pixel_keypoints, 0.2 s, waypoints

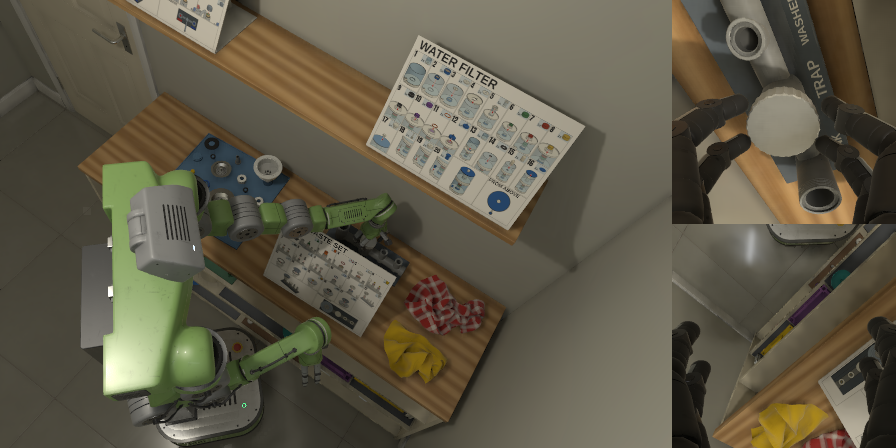R -89 404 1543, -12 46 88, -20 -88 43, 126, tips 18 -74 147, 18 74 147, -18 74 147, -18 -74 147. L 122 60 1886, -12 46 88, -84 43 -34, 56, tips 18 36 147, 18 -36 146, -18 -36 146, -18 36 146. Base. Camera 1775, 12 -46 -88

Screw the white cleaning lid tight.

R473682500i500500500m500500500 L538500500524528501539517499t500495500i500505500m500505500r500495500 B500500500
